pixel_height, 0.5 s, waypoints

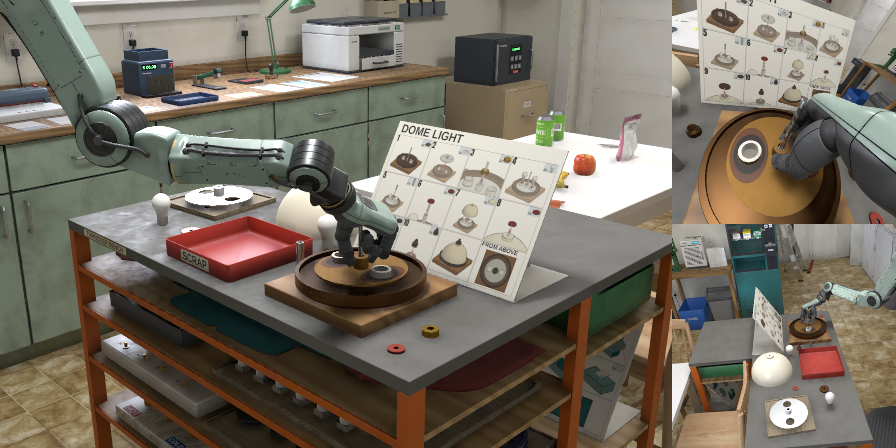R 43 527 1391, -11 94 32, 95 0 32, 9, tips 20 36 148, 21 77 149, 8 52 79, -14 50 71. Base. Camera 606, 0 31 95, 100 1 0

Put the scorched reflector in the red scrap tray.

R361204182500500500491t502518495i502483495m500501497r500501497 B500500500
